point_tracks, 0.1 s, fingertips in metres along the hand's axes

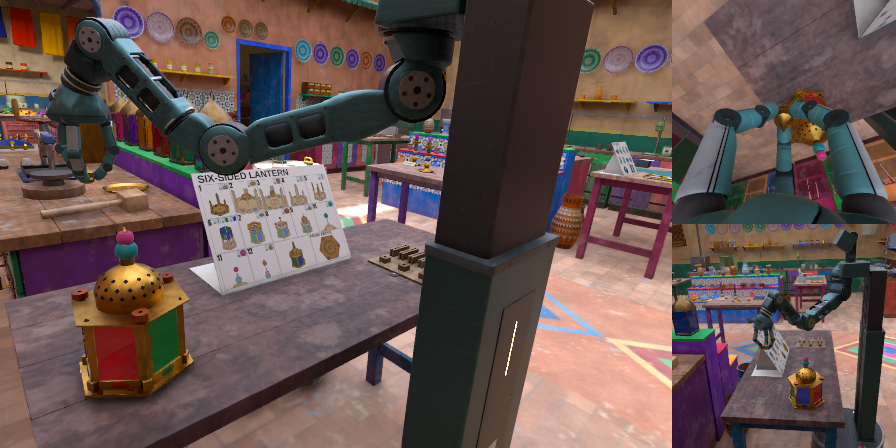R -469 -96 754, -5 96 28, 96 12 -25, 18, tips 0 -17 152, 14 8 152, -17 10 152. Base. Camera 466, 6 -96 -29
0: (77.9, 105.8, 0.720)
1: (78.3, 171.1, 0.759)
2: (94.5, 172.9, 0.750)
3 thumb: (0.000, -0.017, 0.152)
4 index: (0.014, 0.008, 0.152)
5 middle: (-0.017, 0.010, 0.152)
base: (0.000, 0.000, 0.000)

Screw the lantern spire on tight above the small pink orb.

0: (78.1, 105.0, 0.718)
1: (81.5, 170.7, 0.756)
2: (91.4, 172.0, 0.750)
3 thumb: (0.000, -0.009, 0.148)
4 index: (0.003, 0.002, 0.146)
5 middle: (-0.006, 0.004, 0.147)
base: (-0.054, 0.000, 0.000)
